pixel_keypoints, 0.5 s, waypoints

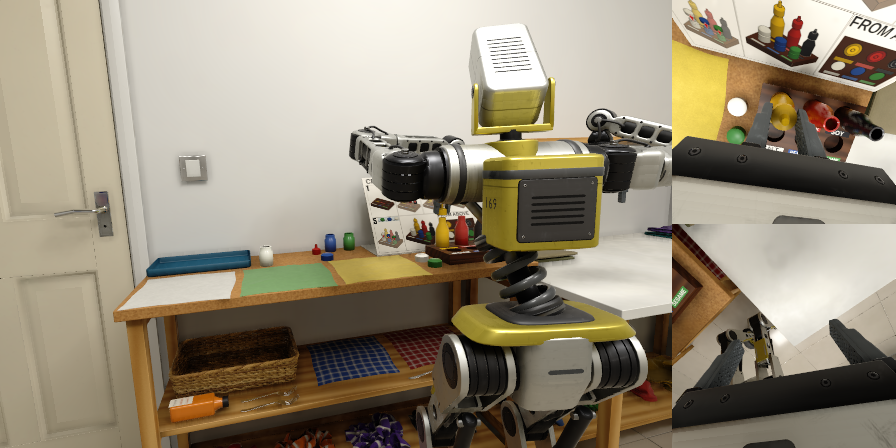R 720 -70 1019, 4 99 15, 98 0 -22, 110. L 349 -47 1217, -3 92 40, 97 -7 24, 30. Base. Camera 301, -4 -99 -15

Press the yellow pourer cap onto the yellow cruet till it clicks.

R761395500 L609428500607480497601480503 B500500500
